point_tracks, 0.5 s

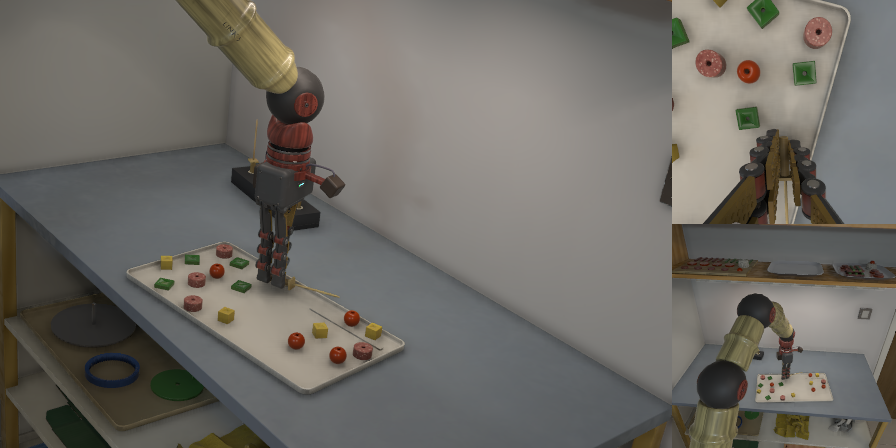R -92 71 1471, -13 91 40, 47 -30 83, 9. Base. Camera 691, 12 -91 -40
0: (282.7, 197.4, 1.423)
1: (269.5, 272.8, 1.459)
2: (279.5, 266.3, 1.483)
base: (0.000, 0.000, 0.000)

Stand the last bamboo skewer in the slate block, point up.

0: (281.0, 199.3, 1.422)
1: (266.2, 273.5, 1.461)
2: (279.7, 269.4, 1.479)
